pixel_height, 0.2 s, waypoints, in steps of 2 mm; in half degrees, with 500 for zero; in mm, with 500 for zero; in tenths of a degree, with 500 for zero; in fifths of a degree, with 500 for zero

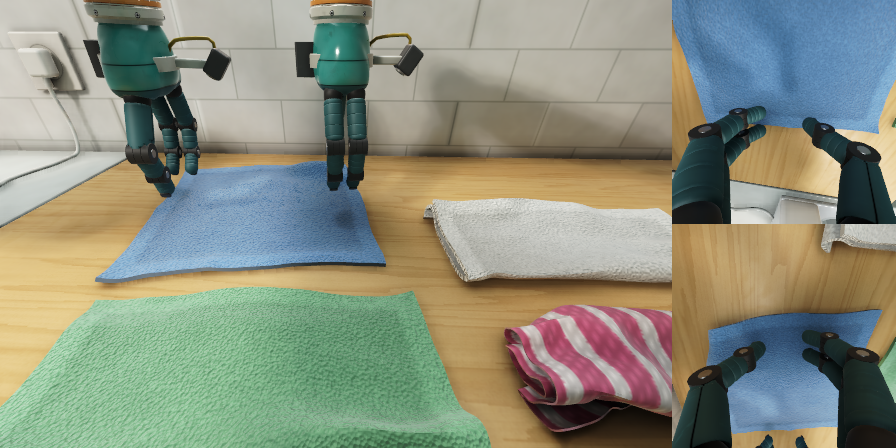R 5 135 335, 0 100 -2, 11 -2 -99, 40, tips 0 -29 145, 12 28 146, -12 28 147. L -196 135 322, -5 100 2, 12 3 -99, 40, tips 0 29 145, 12 -28 146, -12 -28 146. Base. Head 0 33. Camera 1063, 0 54 84, 100 0 0

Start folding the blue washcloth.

R339177458500500500501t500499500i500500500m500501500 L175182458500500500501t500500500i500500500m500500500 B500500500
